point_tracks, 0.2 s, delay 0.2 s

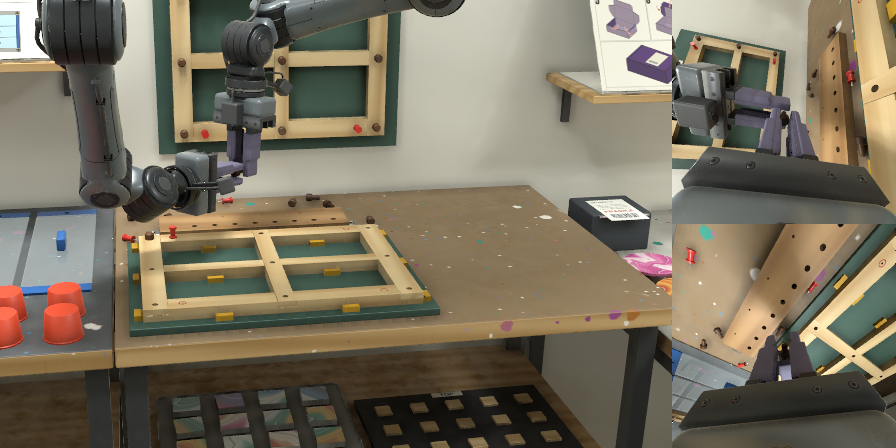R -158 -96 1716, -6 96 26, 85 19 -48, 20. L -173 -84 1690, 52 -19 84, -7 96 26, 14. Base. Camera 608, 2 -94 -33
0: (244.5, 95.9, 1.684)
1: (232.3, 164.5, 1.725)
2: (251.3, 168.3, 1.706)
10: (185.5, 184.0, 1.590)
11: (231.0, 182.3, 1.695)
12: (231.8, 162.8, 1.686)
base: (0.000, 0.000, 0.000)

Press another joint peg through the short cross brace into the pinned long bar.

0: (244.6, 90.1, 1.681)
1: (232.3, 158.9, 1.722)
2: (251.6, 162.6, 1.703)
10: (183.0, 184.7, 1.585)
11: (229.0, 179.2, 1.688)
12: (229.4, 167.2, 1.682)
